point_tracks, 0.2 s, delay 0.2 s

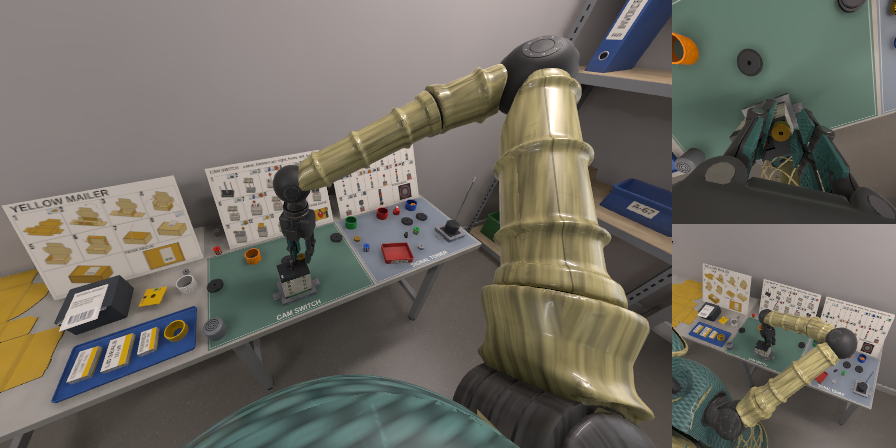R -99 83 665, 0 75 66, 98 14 -17, 31. Base. Camera 638, 0 -75 -66
0: (297.0, 220.2, 0.586)
1: (293.5, 249.6, 0.669)
2: (309.8, 252.4, 0.660)
base: (0.000, 0.000, 0.000)

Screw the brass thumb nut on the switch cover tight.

0: (293.7, 220.9, 0.584)
1: (290.8, 255.7, 0.651)
2: (305.9, 248.0, 0.674)
